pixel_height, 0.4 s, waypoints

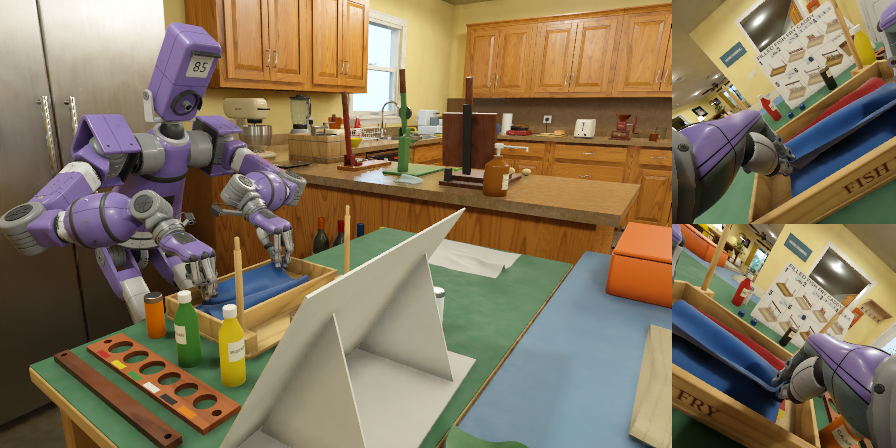R -257 371 836, 24 95 -19, 75 -31 -59, 0, tips 13 40 125, 25 49 125, 6 51 126, -11 43 56. L -131 367 1004, 24 95 -19, -75 31 59, 0, tips 14 -40 126, 25 -48 125, 5 -49 127, -10 -43 56. Base. Camera 424, 0 26 97, 100 -1 0

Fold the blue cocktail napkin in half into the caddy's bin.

R208292053500500500525t502486500i499518501m500517500r501497509 L279262056500500500525t501514499i500480501m501481499r500502509
